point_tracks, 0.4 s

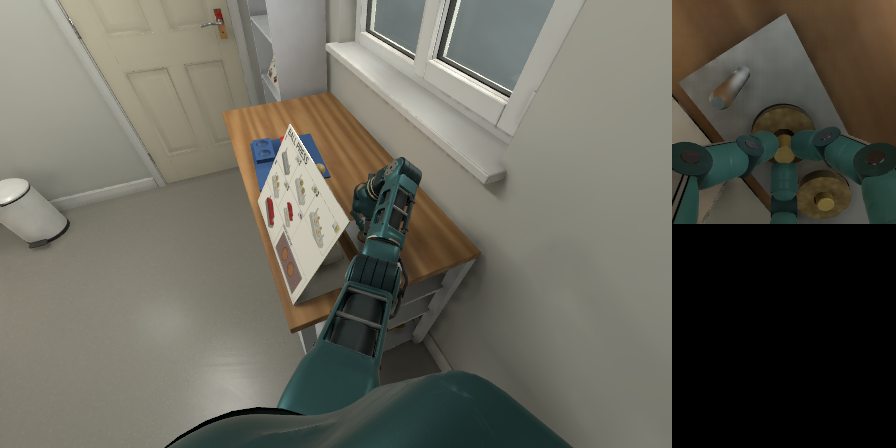R 90 16 818, 0 66 75, 80 45 -40, 11, tips 0 -14 152, 12 7 152, -12 7 152. Base. Head -45 49. Camera 688, 0 -66 -75
0: (369.7, 198.4, 0.728)
1: (361.4, 225.9, 0.824)
2: (370.4, 230.8, 0.811)
3: (0.000, -0.014, 0.152)
4: (0.012, 0.007, 0.152)
5: (-0.012, 0.007, 0.152)
base: (0.000, 0.000, 0.000)
head: (-0.782, 0.849)

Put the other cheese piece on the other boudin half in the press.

0: (369.4, 201.1, 0.736)
1: (362.8, 228.9, 0.830)
2: (368.5, 232.0, 0.822)
3: (0.000, -0.011, 0.151)
4: (0.008, 0.004, 0.150)
5: (-0.009, 0.003, 0.151)
base: (0.000, 0.000, -0.001)
head: (-0.780, 0.850)
